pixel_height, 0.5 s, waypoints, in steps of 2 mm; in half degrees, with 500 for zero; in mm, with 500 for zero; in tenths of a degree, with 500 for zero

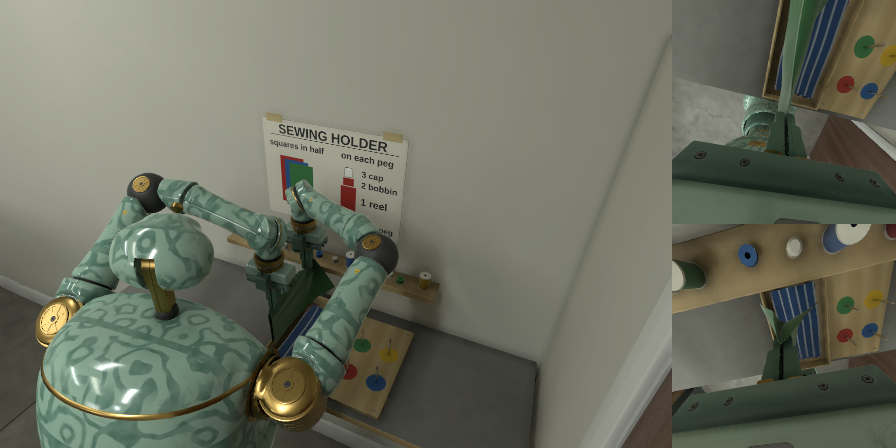R -77 728 944, 2 100 -1, 91 -3 -42, 2. L -147 726 782, 1 100 -1, 91 -2 -40, 2. Base. Camera 1749, 0 53 85, 100 -1 0

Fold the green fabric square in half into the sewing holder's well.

R324275498492502483499 L290315499492502481499 B500500500
